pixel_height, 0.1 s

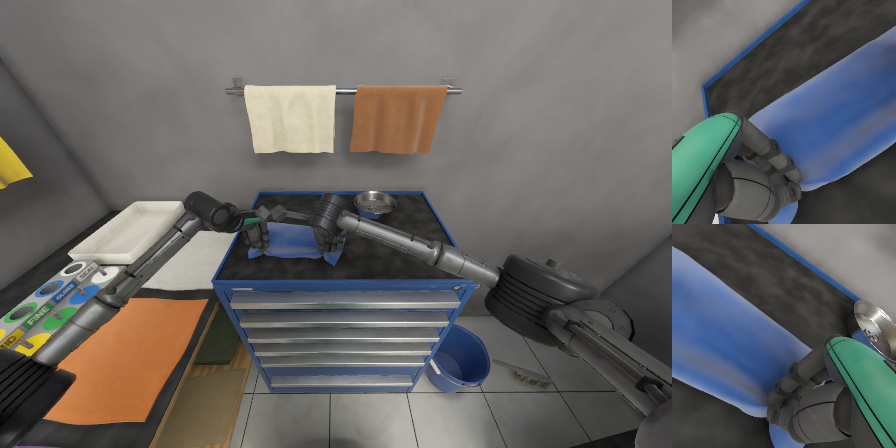R -36 433 451, -8 100 2, 8 -1 100, 0, tips 16 40 125, 22 52 126, 5 50 125, -13 47 122, -28 49 109. L -206 435 462, 8 100 0, -10 1 -99, 0, tips 15 -38 125, 22 -52 126, 5 -51 125, -12 -47 122, -27 -49 109. Base. Head 0 36. Camera 579, 0 61 79, 100 0 0

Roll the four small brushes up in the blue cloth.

R322250145499498500500t502524490i498487494m500495498r500500500l500500500 L261248143499499500500t502476489i498513494m500506497r500499500l500500500 B500500500 E499500
